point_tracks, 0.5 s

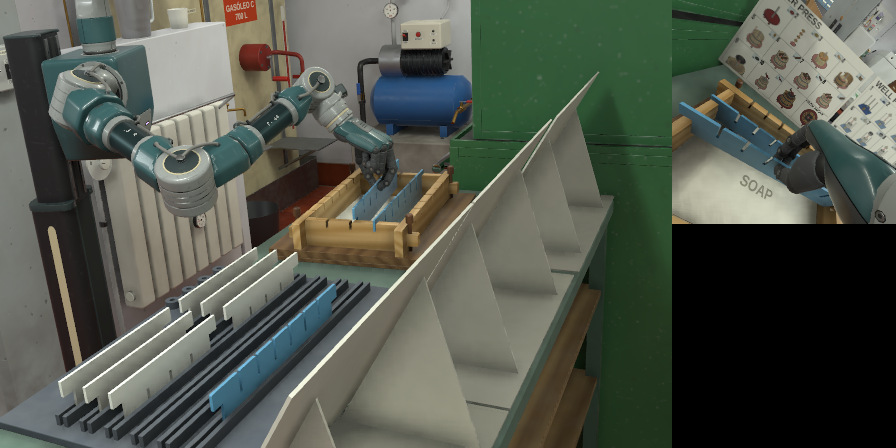R 83 -82 1555, 14 93 34, 93 -1 -37, 0, tips 15 39 123, 24 53 126, 7 53 125, -10 43 55, -22 42 51. Base. Camera 551, -7 -94 -34
0: (369.8, 122.4, 1.514)
1: (372.5, 181.8, 1.559)
2: (382.1, 181.5, 1.551)
3: (0.015, 0.039, 0.123)
4: (0.024, 0.053, 0.126)
5: (0.007, 0.053, 0.125)
6: (-0.010, 0.043, 0.055)
7: (-0.022, 0.042, 0.051)
base: (0.000, 0.000, 0.000)

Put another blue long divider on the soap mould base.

0: (369.8, 123.7, 1.516)
1: (372.6, 183.0, 1.560)
2: (382.1, 182.9, 1.552)
3: (0.017, 0.051, 0.119)
4: (0.022, 0.047, 0.123)
5: (0.006, 0.048, 0.122)
6: (-0.010, 0.043, 0.056)
7: (-0.021, 0.042, 0.051)
